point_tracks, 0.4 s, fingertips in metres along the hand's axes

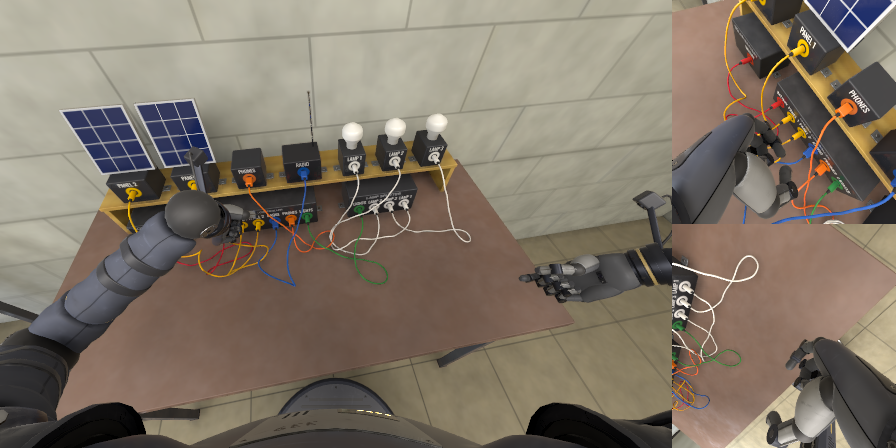R 373 98 497, -97 15 20, 25 38 89, 39, tips 15 10 116, 15 84 117, 6 44 74, -10 41 66, -21 39 59. L -204 -15 610, 52 -2 86, 84 -17 -51, 4, tips 18 -33 106, 18 -60 107, 7 -44 74, -10 -40 66, -21 -40 59. Base. Head 0 53. Camera 656, 0 -61 -80
0: (602.5, 266.4, 0.473)
1: (536.1, 270.6, 0.470)
2: (522.9, 276.9, 0.523)
3 thumb: (0.015, 0.010, 0.116)
4 index: (0.015, 0.084, 0.117)
5 middle: (0.006, 0.044, 0.074)
6 ring: (-0.010, 0.041, 0.066)
7 little: (-0.021, 0.039, 0.059)
10: (199.6, 216.6, 0.507)
11: (252.2, 215.8, 0.603)
12: (245.3, 217.7, 0.616)
13 thumb: (0.018, -0.033, 0.106)
14 index: (0.018, -0.060, 0.107)
15 middle: (0.007, -0.044, 0.074)
16 ring: (-0.010, -0.040, 0.066)
17 little: (-0.021, -0.040, 0.059)
base: (0.000, 0.000, 0.000)
head: (0.000, 0.920)

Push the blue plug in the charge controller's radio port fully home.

0: (602.7, 266.6, 0.472)
1: (536.2, 270.7, 0.470)
2: (523.0, 277.0, 0.523)
5 middle: (0.006, 0.044, 0.075)
10: (239.5, 226.7, 0.554)
11: (270.7, 222.4, 0.668)
12: (262.1, 223.7, 0.674)
14 index: (0.018, -0.061, 0.108)
15 middle: (0.006, -0.044, 0.074)
16 ring: (-0.009, -0.040, 0.066)
17 little: (-0.021, -0.040, 0.058)
